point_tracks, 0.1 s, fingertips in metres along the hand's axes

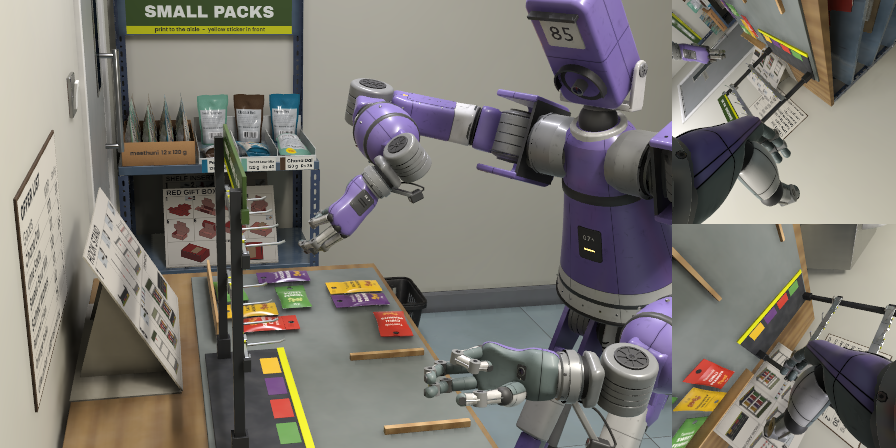R -39 13 1600, -74 27 62, -32 66 -68, 68, tips 15 5 125, 24 88 126, 6 89 126, -10 40 66. L 136 200 1019, -81 6 -58, 58 16 -80, 40, tips 15 -19 125, 24 -74 125, 7 -74 125, -10 -40 66. Base. Camera 757, 2 -95 -31
0: (362.8, 211.6, 1.526)
1: (322.1, 214.4, 1.630)
2: (306.2, 245.6, 1.570)
3 thumb: (0.015, 0.005, 0.125)
4 index: (0.024, 0.088, 0.126)
5 middle: (0.006, 0.089, 0.126)
6 ring: (-0.010, 0.040, 0.066)
10: (517.4, 374.3, 1.089)
11: (466.2, 398.5, 0.995)
12: (431.6, 382.5, 1.043)
13 thumb: (0.015, -0.019, 0.125)
14 index: (0.024, -0.074, 0.125)
15 middle: (0.007, -0.074, 0.125)
16 ring: (-0.010, -0.040, 0.066)
base: (0.000, 0.000, 0.000)

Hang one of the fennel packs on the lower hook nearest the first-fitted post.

0: (345.3, 211.9, 1.566)
1: (320.2, 227.0, 1.681)
2: (297.1, 250.8, 1.618)
4 index: (0.024, 0.089, 0.126)
6 ring: (-0.010, 0.040, 0.067)
10: (517.4, 374.3, 1.089)
11: (466.2, 398.4, 0.995)
12: (431.6, 382.3, 1.043)
13 thumb: (0.014, -0.019, 0.124)
